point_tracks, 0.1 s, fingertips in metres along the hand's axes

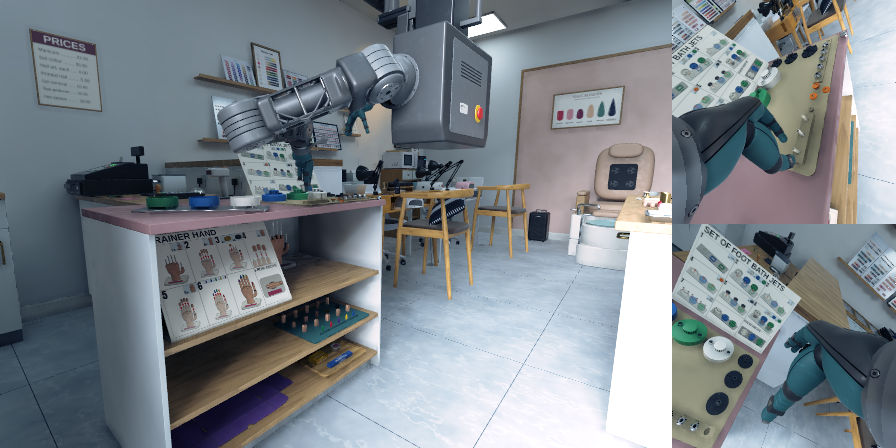R 95 -419 1567, 0 99 15, -76 -9 65, 96, tips 15 -12 123, 21 106 124, 4 106 125, -13 107 122. L -102 -131 1233, -1 99 15, -2 15 -99, 12, tips 15 -27 124, 15 -66 125, 7 -43 74, -10 -40 66. Base. Camera 916, 0 -99 -15
0: (356.2, 103.6, 1.550)
1: (366.4, 130.0, 1.530)
2: (346.0, 132.0, 1.605)
3 thumb: (0.015, -0.012, 0.123)
4 index: (0.021, 0.106, 0.124)
5 middle: (0.004, 0.106, 0.125)
6 ring: (-0.013, 0.107, 0.122)
10: (306.3, 152.4, 1.216)
11: (306.0, 186.7, 1.217)
12: (306.8, 186.3, 1.249)
13 thumb: (0.015, -0.027, 0.124)
14 index: (0.015, -0.066, 0.125)
15 middle: (0.007, -0.043, 0.074)
16 ring: (-0.010, -0.040, 0.066)
base: (0.000, 0.000, 0.000)

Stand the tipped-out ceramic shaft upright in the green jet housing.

0: (356.2, 103.6, 1.550)
1: (366.4, 130.0, 1.530)
2: (346.1, 132.0, 1.605)
10: (306.8, 153.3, 1.218)
11: (306.4, 187.5, 1.220)
12: (307.3, 187.1, 1.252)
15 middle: (0.007, -0.043, 0.073)
